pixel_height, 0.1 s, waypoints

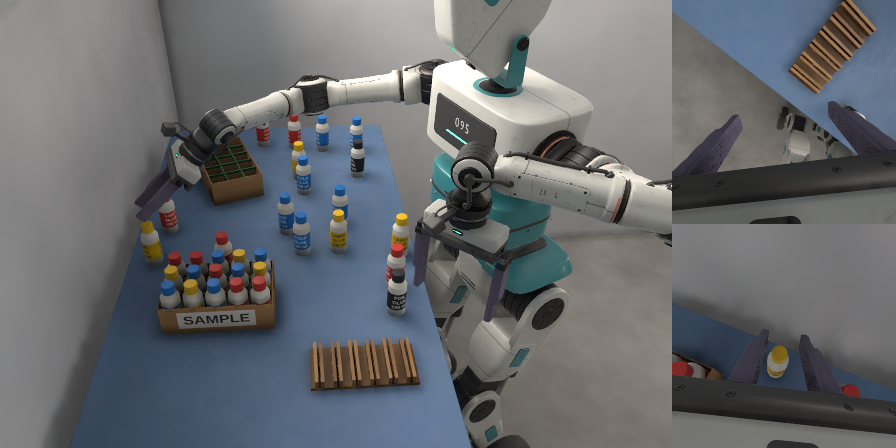R -439 764 1090, -70 67 -24, -33 0 95, 46. L 205 706 746, 0 100 0, -78 0 63, 128. Base. Camera 919, 0 60 80, 100 0 0

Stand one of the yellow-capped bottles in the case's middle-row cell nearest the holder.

R144215134499501499500 L452293213500502500500 B500500500
